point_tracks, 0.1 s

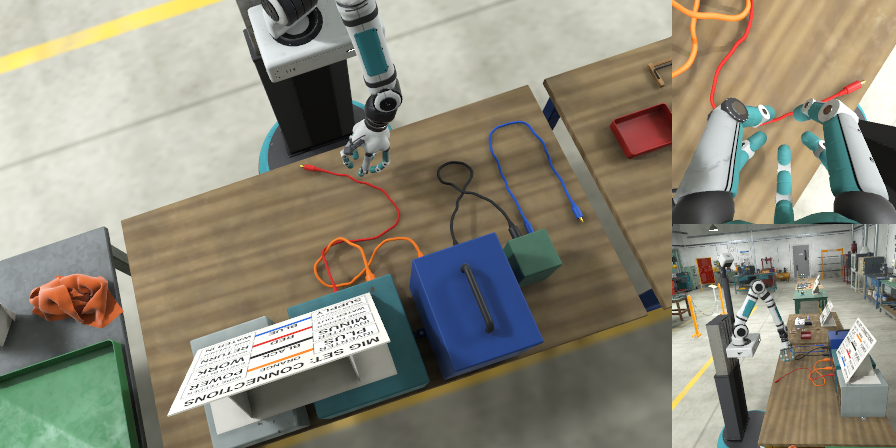R 72 -165 1503, -18 57 80, 8 -80 59, 46, tips 0 -31 146, 30 -10 146, 18 25 147, -18 25 147, -29 -10 146. Base. Camera 1490, -10 -32 -94
0: (371.7, 131.4, 1.407)
1: (360.6, 171.5, 1.483)
2: (361.9, 153.6, 1.523)
3: (0.000, -0.031, 0.146)
4: (0.030, -0.010, 0.146)
5: (0.018, 0.025, 0.147)
6: (-0.018, 0.025, 0.147)
7: (-0.029, -0.010, 0.146)
base: (0.000, 0.000, 0.000)

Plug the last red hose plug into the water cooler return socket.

0: (350.8, 131.7, 1.406)
1: (339.4, 167.7, 1.494)
2: (346.1, 149.3, 1.527)
7: (-0.030, -0.010, 0.146)
